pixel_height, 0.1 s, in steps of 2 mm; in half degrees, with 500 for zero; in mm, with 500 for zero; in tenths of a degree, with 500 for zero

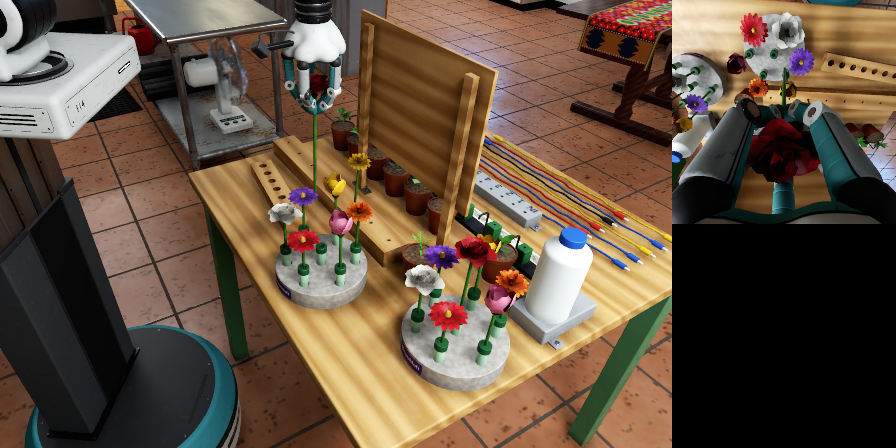R -34 385 840, 0 100 0, 35 0 94, 1, tips 0 -9 145, 8 -3 145, 5 6 144, -5 6 145, -8 -3 145. Base. Camera 1578, 1 61 79, 100 -1 0

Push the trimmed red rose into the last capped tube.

R320126582499498500499t501509495i486502491m493491493r508490492l509503494
